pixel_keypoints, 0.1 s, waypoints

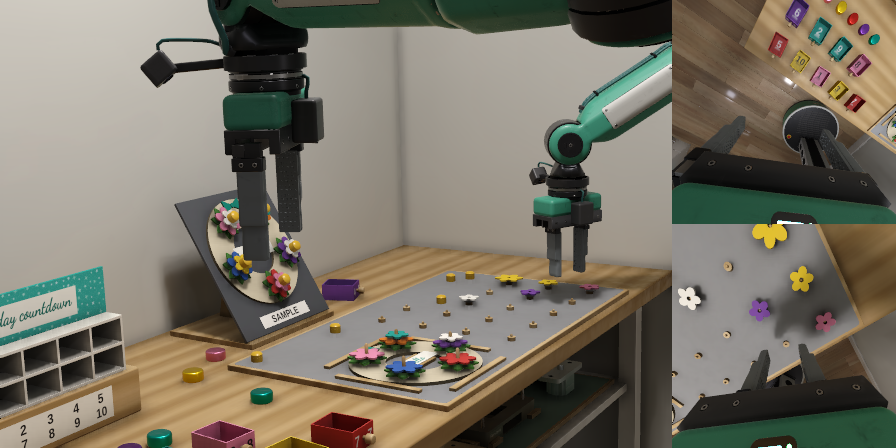R 385 71 1793, 4 98 18, 85 -13 51, 43. L -53 6 929, 4 98 18, 19 -19 96, 110. Base. Camera 483, -4 -98 -18

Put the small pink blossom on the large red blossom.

R738453513723562513751554512 L430302499455490499417534499 B500500500
